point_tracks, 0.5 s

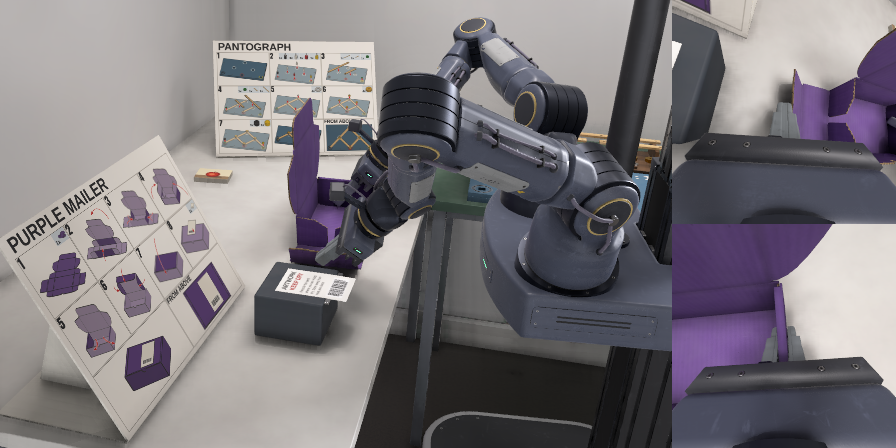R 9 -57 1681, -65 63 42, 17 -41 90, 10. L -22 59 1370, -63 49 60, 16 -68 72, 0. Base. Camera 677, 4 -91 -42
0: (375.8, 160.5, 1.631)
1: (337.8, 199.6, 1.668)
2: (340.1, 194.5, 1.695)
10: (366.6, 222.8, 1.298)
11: (323.8, 251.9, 1.378)
12: (322.0, 259.9, 1.363)
base: (0.000, 0.000, 0.000)

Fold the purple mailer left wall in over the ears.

0: (376.3, 163.9, 1.633)
1: (336.9, 201.5, 1.670)
2: (339.3, 196.5, 1.696)
10: (363.9, 195.3, 1.330)
11: (324.6, 216.7, 1.426)
12: (318.9, 239.7, 1.384)
